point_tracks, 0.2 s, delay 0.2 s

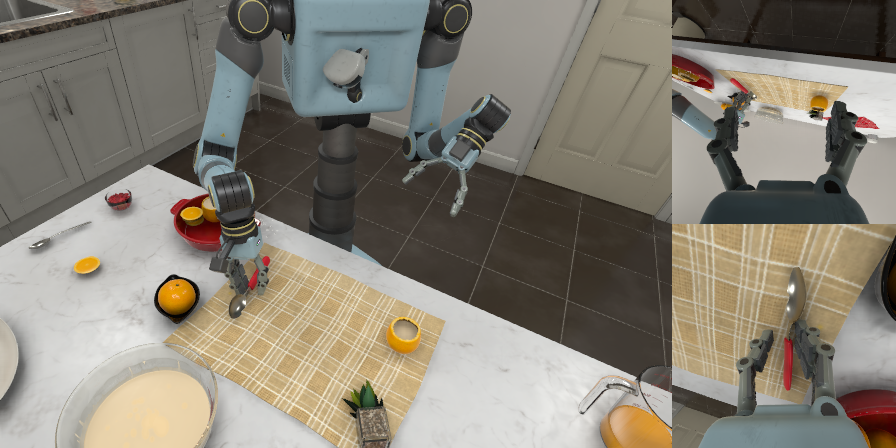R -177 136 858, 5 85 53, -98 -6 20, 30. L 205 -56 915, -58 81 8, 76 58 -29, 104. Camera 1454, 7 -76 -65
0: (241.1, 240.7, 0.795)
1: (262.2, 288.8, 0.854)
2: (240.1, 286.7, 0.863)
10: (458.7, 154.3, 0.905)
11: (449.5, 214.1, 0.897)
12: (403.8, 183.0, 0.933)

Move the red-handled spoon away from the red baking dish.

0: (240.7, 236.2, 0.790)
1: (262.1, 285.5, 0.846)
2: (239.4, 283.5, 0.856)
